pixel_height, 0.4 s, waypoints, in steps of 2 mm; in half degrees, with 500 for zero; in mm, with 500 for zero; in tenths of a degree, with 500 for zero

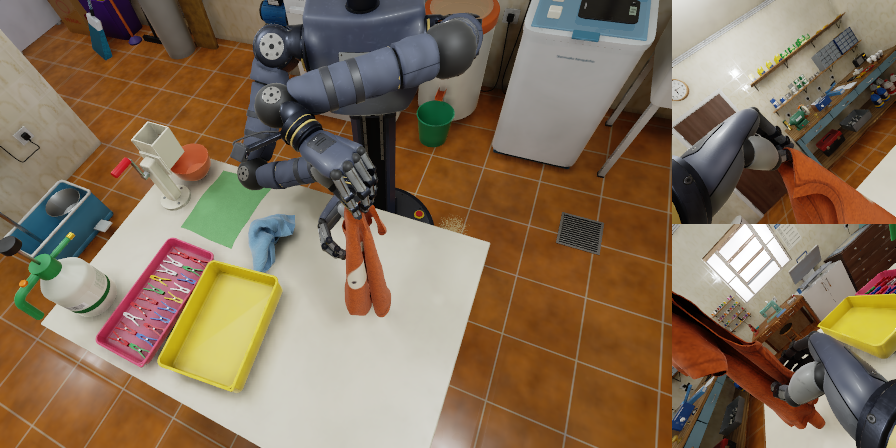R -59 742 406, 45 21 -87, -89 0 -46, 28, tips 15 25 124, 21 68 126, 4 68 125, -13 68 122, -28 69 109. L -32 532 361, 41 79 -45, -53 61 59, 0, tips 14 -39 125, 21 -52 126, 4 -50 125, -13 -47 122, -28 -49 109. Base. Camera 1879, -10 84 53, 99 12 0

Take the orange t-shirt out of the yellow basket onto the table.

R350246569500500500488t500505500i500491500m500492500r500492500l500493500 L356208674t506461480i498522490m501510495r500499500l500500500 B500500500
